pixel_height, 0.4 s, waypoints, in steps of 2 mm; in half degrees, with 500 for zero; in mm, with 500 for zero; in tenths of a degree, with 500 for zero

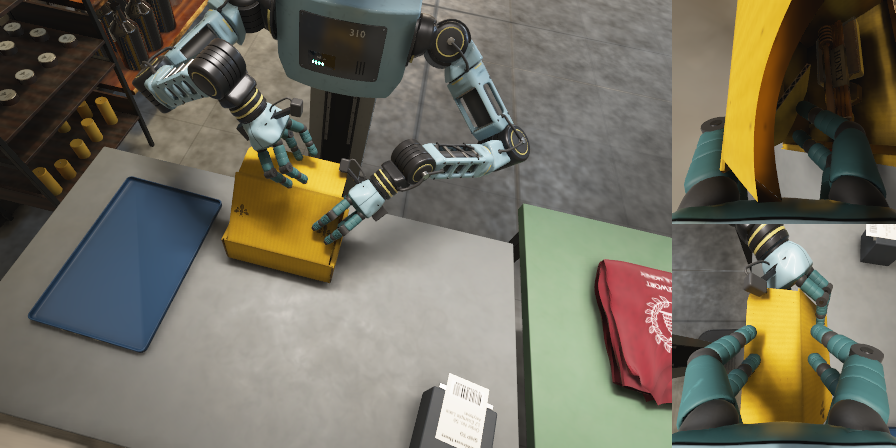R -21 566 481, 59 79 -17, -22 -4 -97, 56, tips 18 -36 131, 19 36 131, -19 36 131, -19 -36 131. L 37 670 404, -73 54 -41, 16 72 67, 25, tips 18 20 131, 19 -22 132, -19 -18 131, -19 18 130. Base. Camera 1603, 7 85 53, 100 -9 0

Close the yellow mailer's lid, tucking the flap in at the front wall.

R302171511500500500501i500500500m500500500 L351232474514495500517t500510500i500493499m500490500r500510500 B500500500
